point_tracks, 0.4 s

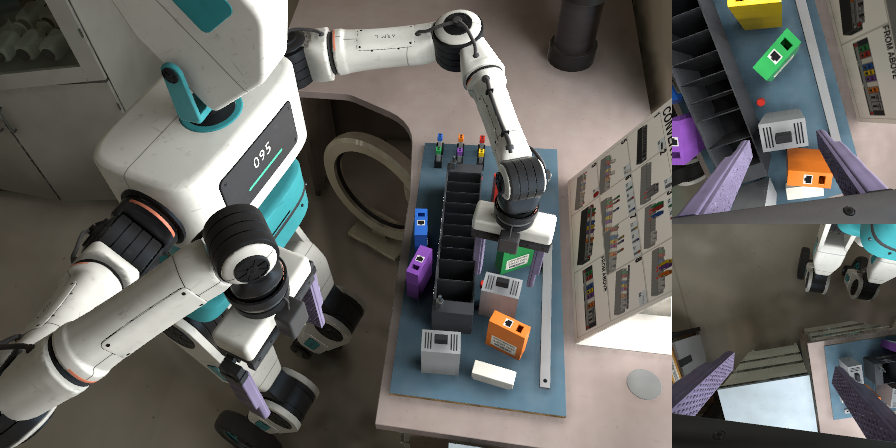R -62 177 798, 11 61 78, 48 -72 50, 128. L 313 90 1146, 12 61 78, 93 22 -31, 85. Base. Camera 1138, -11 -61 -78
0: (268.5, 314.1, 0.704)
1: (255.9, 410.4, 0.761)
2: (315.4, 314.4, 0.834)
10: (510.6, 232.5, 1.052)
11: (532.6, 278.2, 1.130)
12: (475.5, 264.6, 1.162)
base: (0.000, 0.000, 0.000)

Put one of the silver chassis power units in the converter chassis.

0: (268.5, 314.0, 0.704)
1: (255.9, 410.3, 0.761)
2: (315.4, 314.3, 0.834)
10: (507.7, 247.2, 1.086)
11: (529.3, 290.4, 1.164)
12: (473.9, 277.3, 1.196)
